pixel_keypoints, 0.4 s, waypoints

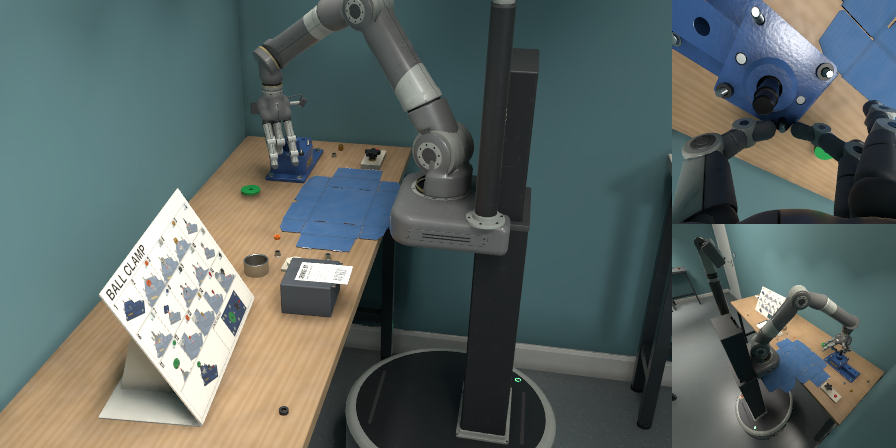R -181 -218 2348, 1 89 46, 33 43 -84, 18, tips 0 -23 159, 30 108 169, 0 19 160, -30 108 169. Base. Camera 953, -1 -89 -45

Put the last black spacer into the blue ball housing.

R437326498436380500440388496t500500499i500516489m500502500r500516489 B500500500
